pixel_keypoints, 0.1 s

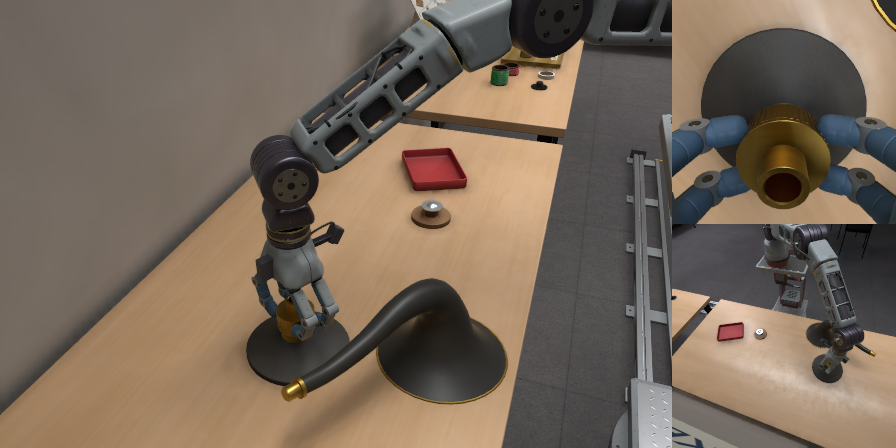R -60 144 922, 3 84 55, 64 41 -65, 42, tips 19 -30 132, 18 29 131, -18 28 130, -18 -28 130. Camera 677, -2 -84 -54

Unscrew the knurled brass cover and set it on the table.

R454544500445634487474647513t500518491i500474486m500472484r500529483
